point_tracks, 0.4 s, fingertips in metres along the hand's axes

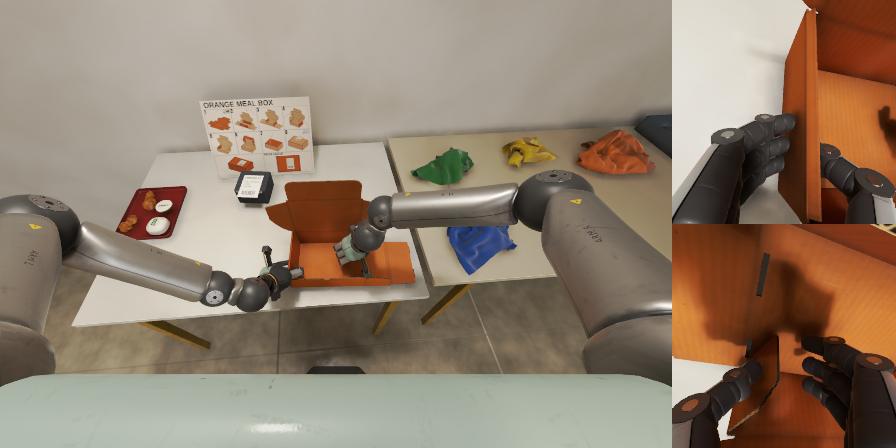R 50 92 826, -12 27 95, -93 31 -21, 38, tips 0 -31 144, 23 25 146, 0 25 146, -23 24 146. L -150 146 798, 17 -6 98, 98 -13 -18, 9, tips 0 26 143, 23 1 144, 0 -1 144, -23 -4 144. Base. Head 0 54. Camera 776, 0 -58 -81
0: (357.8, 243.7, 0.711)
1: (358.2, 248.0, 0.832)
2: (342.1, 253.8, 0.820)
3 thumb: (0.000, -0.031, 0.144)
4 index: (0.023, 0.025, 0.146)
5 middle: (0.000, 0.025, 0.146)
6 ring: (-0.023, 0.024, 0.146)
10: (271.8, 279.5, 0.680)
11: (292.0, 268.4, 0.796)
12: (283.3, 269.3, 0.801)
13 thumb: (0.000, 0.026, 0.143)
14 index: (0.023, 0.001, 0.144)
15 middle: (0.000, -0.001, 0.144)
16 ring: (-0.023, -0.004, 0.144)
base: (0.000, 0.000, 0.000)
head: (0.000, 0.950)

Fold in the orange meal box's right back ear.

0: (350.6, 240.3, 0.725)
1: (347.2, 242.8, 0.846)
2: (338.2, 254.1, 0.830)
3 thumb: (0.000, -0.024, 0.144)
4 index: (0.023, 0.023, 0.146)
5 middle: (0.000, 0.023, 0.146)
6 ring: (-0.023, 0.022, 0.146)
10: (272.1, 280.3, 0.683)
11: (290.8, 269.5, 0.800)
12: (284.9, 270.1, 0.803)
13 thumb: (0.000, 0.000, 0.132)
14 index: (0.023, 0.009, 0.140)
15 middle: (0.000, 0.008, 0.140)
16 ring: (-0.023, 0.004, 0.141)
